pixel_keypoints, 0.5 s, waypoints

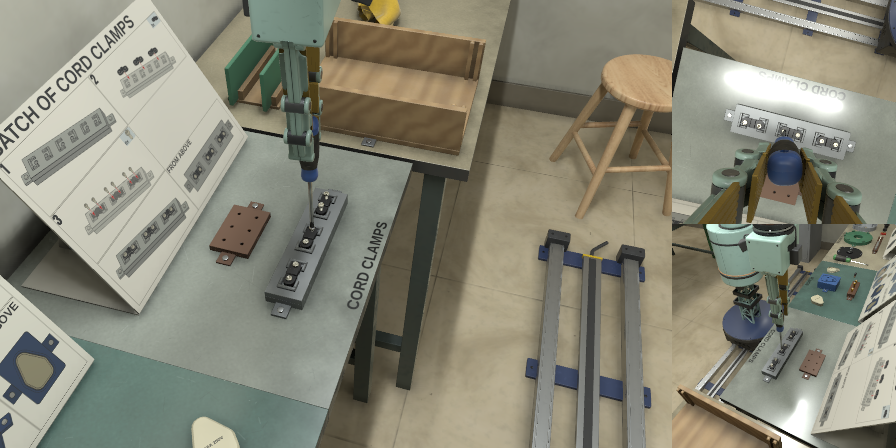R -42 -119 837, 0 70 71, -18 70 -69, 32. Camera 726, 0 -70 -71

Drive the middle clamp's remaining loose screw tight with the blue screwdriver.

R465249507474363492463372523
